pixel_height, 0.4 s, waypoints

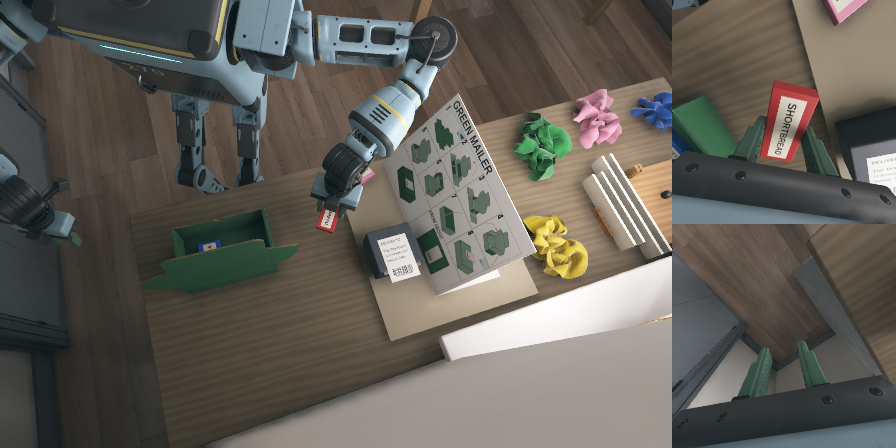R -577 985 323, -3 100 -7, 99 2 -13, 34. L 52 981 416, -8 99 -8, 95 5 -29, 45. Base. Camera 1095, 6 93 36, 100 -7 0

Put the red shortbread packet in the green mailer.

R066239110 L272220137500463496498 B500500500
